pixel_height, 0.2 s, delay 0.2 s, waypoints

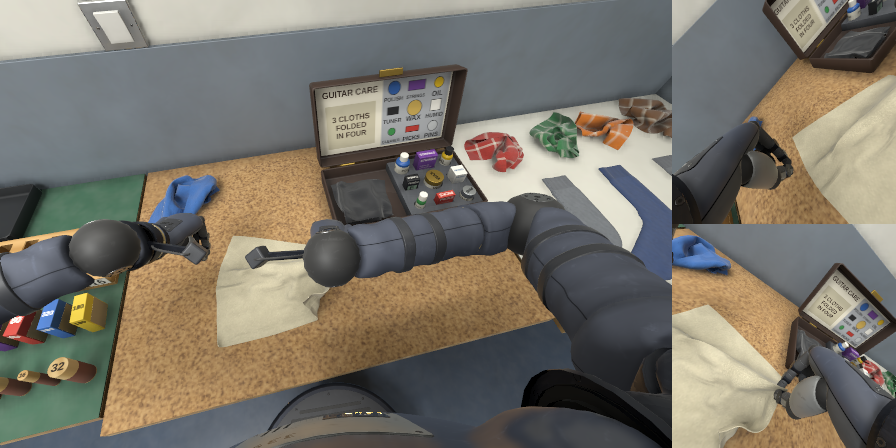R -25 525 283, 0 100 0, -4 0 100, 0, tips 15 39 123, 16 54 124, 7 45 62, -11 43 56, -22 42 51. L -268 523 295, 0 100 0, -11 0 -99, 0, tips 14 -42 124, 17 -53 126, 6 -43 74, -10 -40 65, -21 -39 59. Base. Head -8 55. Camera 626, 0 82 58, 100 0 0

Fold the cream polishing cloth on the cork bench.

R321250113500497500500t504529486i506472485m500500500r500500500l501500501 L200247115500499500500t501495498i501504498m500500495r499499496l500499496 B500500500 E499500
